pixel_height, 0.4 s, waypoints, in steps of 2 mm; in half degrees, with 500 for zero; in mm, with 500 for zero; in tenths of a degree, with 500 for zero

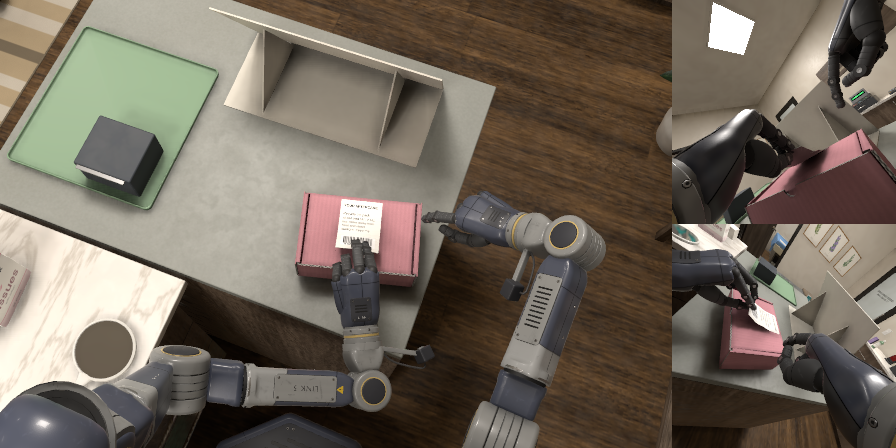R 218 1082 367, -14 98 10, -79 -17 59, 0, tips 33 78 94, 28 110 121, 5 40 64, -10 37 59, -22 38 55. L 47 1090 344, -9 44 90, 4 90 -43, 0, tips 15 -40 123, 24 -49 125, 5 -52 124, -10 -43 56, -22 -41 51. Base. Camera 2096, 0 94 34, 100 0 0

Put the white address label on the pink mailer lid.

R458234507t500500500i500500500m500500500r500500500l500500500 L359255493500500500500t503485494i497508497m500506497r500500500l500500500 B500500500
